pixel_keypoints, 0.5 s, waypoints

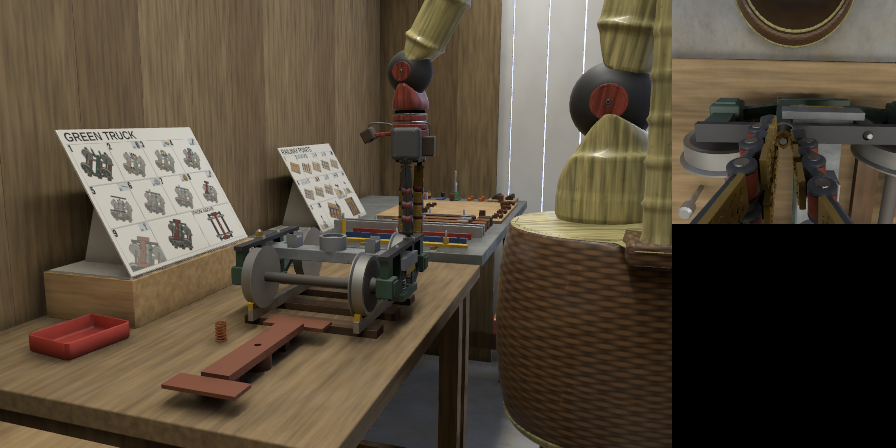R 137 -1 1195, 1 99 15, -31 15 -94, 11. Base. Camera 364, -1 -99 -16

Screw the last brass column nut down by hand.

R572403501573496505570501497 B500500500
